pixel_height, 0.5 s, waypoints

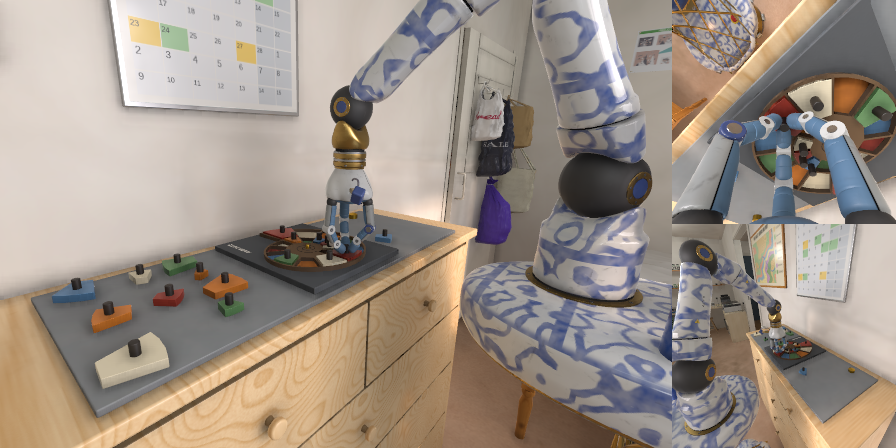R 24 213 624, -1 100 1, -92 -1 38, 7, tips 0 -11 146, 11 6 146, -9 5 146. Base. Camera 266, 0 27 96, 100 -2 0

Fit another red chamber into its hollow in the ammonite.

R346245050500500500493t500504498i495497497m505497497 B500500500
